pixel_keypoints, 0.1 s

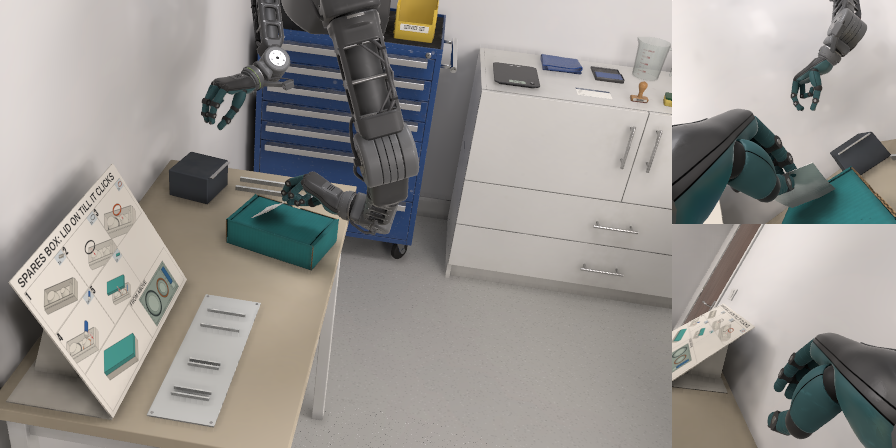R -287 -247 1873, -43 90 -1, -54 -26 -80, 23, tips 15 27 125, 24 66 125, 6 66 125, -10 40 66. L -104 -56 1792, -77 31 55, 49 84 22, 0, tips 15 -43 124, 24 -52 125, 7 -55 124, -10 -43 55. Base. Camera 1017, 9 -85 -52

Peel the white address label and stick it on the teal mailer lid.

R401278500387351502373339498t500500500i500500500m500500500r500500500 L496444503459475503455464503t500490497i499506498m500505498r500500500 B500500500
